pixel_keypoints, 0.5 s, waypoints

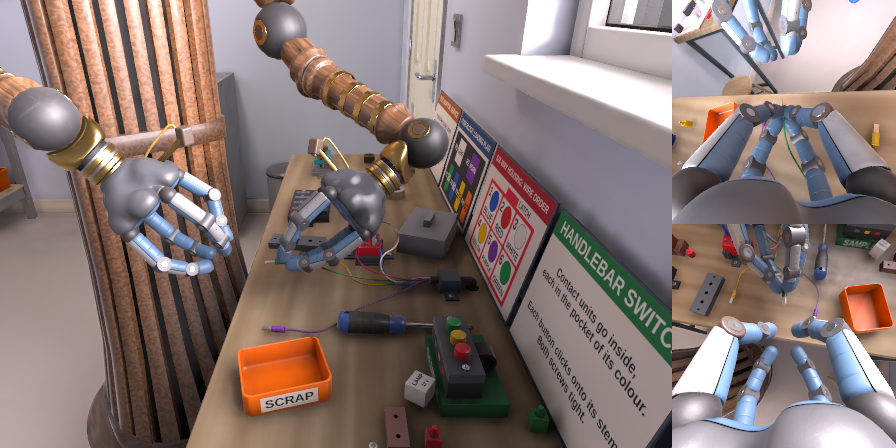R -190 38 733, 67 62 40, -41 77 -50, 36, tips 0 -28 179, 28 0 179, 0 28 179, -28 0 179. L -72 52 760, -76 65 -5, -55 -59 60, 6, tips 0 13 179, 13 0 179, 1 -13 179, -12 0 179. Base. Camera 1275, -1 -90 -43

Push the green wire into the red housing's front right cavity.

R313460501387512502366558499t500499500i500500500m500500500r500500500 L506424497465515515473524521t500498499i498499499m499503498r504500497 B500500500
